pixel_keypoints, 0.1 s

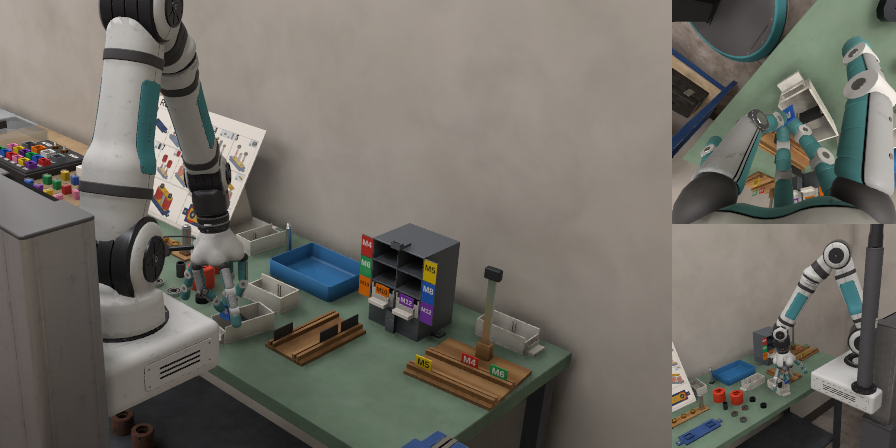R -212 150 1621, 8 95 30, 78 -24 57, 1, tips 0 -7 147, 94 -30 143, 6 7 149, -7 8 148, -94 -30 143. Base. Camera 852, 4 -92 -38

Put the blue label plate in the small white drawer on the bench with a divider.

R373529505377619505384615503t500505497i500500500m495494496r505495496l500500500 B500500500
